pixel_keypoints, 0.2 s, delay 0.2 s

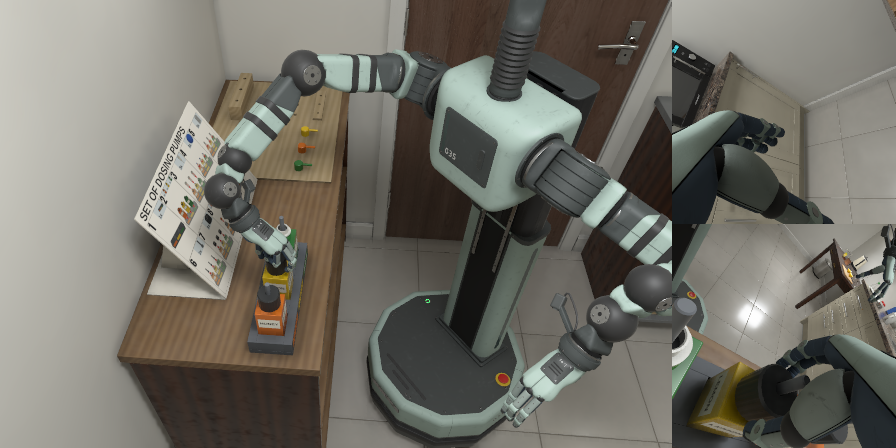R -132 79 1183, 0 69 72, 90 31 -30, 55, tips 13 5 104, 20 73 105, 5 73 105, -8 34 55. L 328 293 926, 0 69 72, 86 -37 36, 81, tips 13 10 103, 18 -89 104, 3 -89 105, -11 -90 102. Base. Camera 1067, 0 -69 -73

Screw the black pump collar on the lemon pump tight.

R434495500424559484454546517t500504500i500496500m500497500r500500500 L711702500712735500669777500 B500500500
